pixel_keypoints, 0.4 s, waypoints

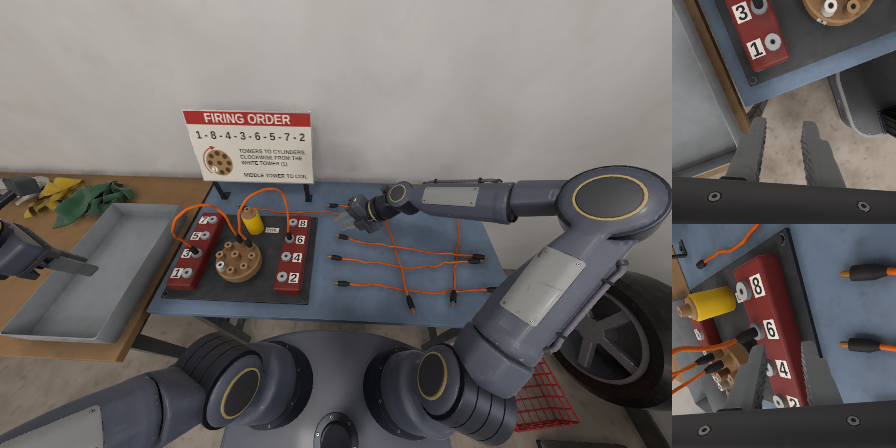R 16 -2 694, -69 27 68, 66 61 43, 28. L -486 79 428, 9 45 89, 88 38 -28, 28. Base. Head 3 53. Camera 701, 0 -60 -80

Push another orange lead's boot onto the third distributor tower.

R543484559511490571514510533 L156525500 B500500500
